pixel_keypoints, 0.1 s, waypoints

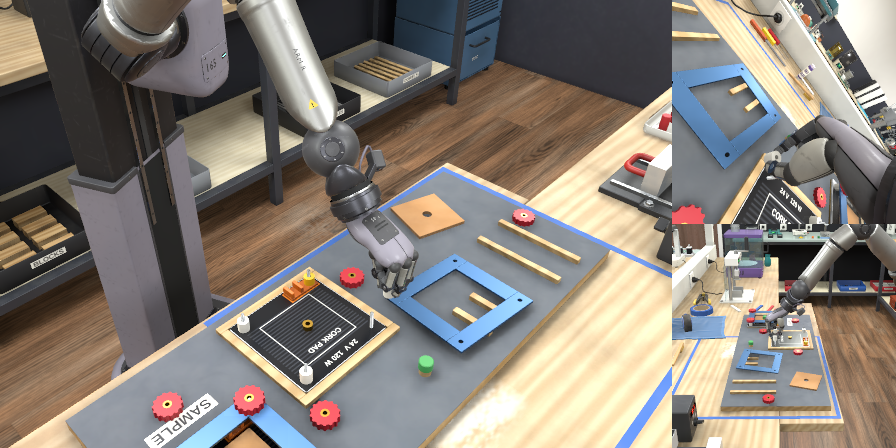R 72 83 839, 0 79 62, 71 43 -55, 5, tips 13 25 104, 13 47 105, 5 38 52, -9 36 47. Camera 660, 0 -79 -61

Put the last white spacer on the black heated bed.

R540504478531608478543618481t501512497i502489496m500500500r500500500
